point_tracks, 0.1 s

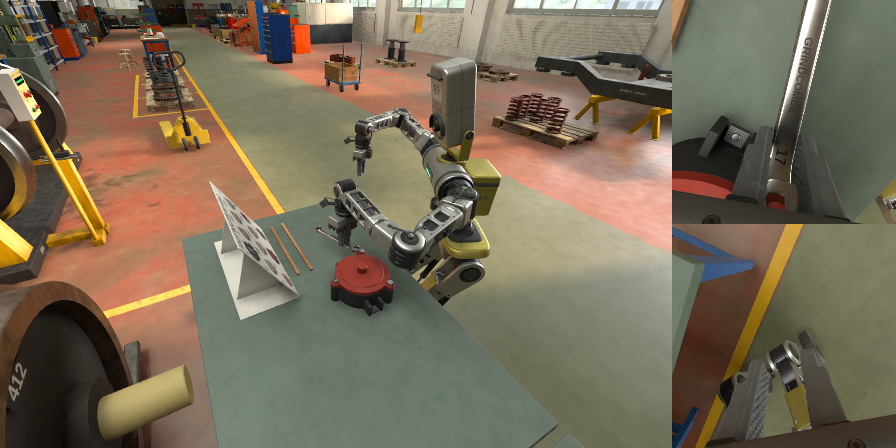R 119 -250 1475, 0 82 58, 42 -52 74, 26. L 30 61 1108, 0 82 57, 72 -40 57, 19. Base. Camera 774, 0 -82 -58
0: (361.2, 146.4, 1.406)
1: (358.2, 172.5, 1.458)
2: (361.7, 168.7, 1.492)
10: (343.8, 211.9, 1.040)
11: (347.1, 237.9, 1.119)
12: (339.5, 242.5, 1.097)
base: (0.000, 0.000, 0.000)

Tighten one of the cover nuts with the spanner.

0: (361.3, 146.4, 1.406)
1: (358.2, 172.5, 1.458)
2: (361.7, 168.7, 1.493)
10: (343.9, 211.8, 1.039)
11: (346.0, 238.4, 1.116)
12: (340.6, 241.7, 1.100)
